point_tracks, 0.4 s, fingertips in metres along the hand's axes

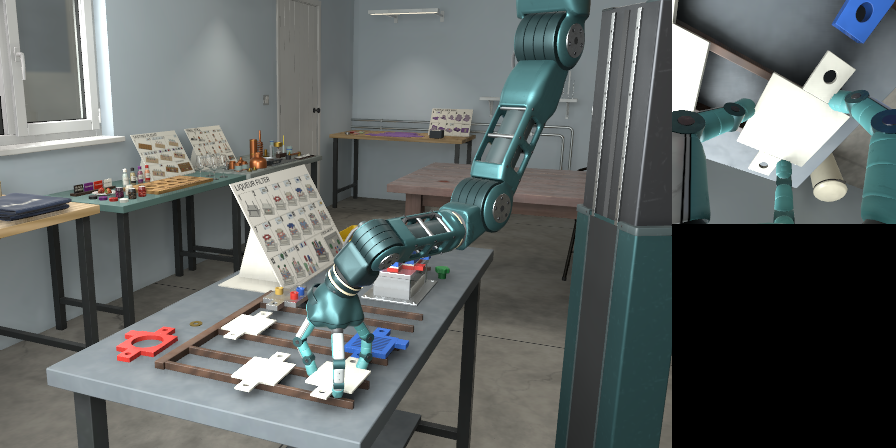R -3 251 1072, -1 98 22, 91 10 -40, 83, tips 0 -40 152, 48 28 152, -47 27 152. Base. Camera 1316, 1 -98 -22
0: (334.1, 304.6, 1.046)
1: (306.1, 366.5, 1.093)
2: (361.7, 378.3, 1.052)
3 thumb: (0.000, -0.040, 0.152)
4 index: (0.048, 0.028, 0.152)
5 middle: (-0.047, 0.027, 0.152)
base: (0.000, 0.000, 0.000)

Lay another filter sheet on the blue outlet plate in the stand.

0: (342.0, 280.3, 1.087)
1: (327.3, 337.8, 1.148)
2: (356.6, 354.9, 1.078)
3 thumb: (0.000, -0.016, 0.143)
4 index: (0.012, 0.008, 0.143)
5 middle: (-0.011, 0.007, 0.142)
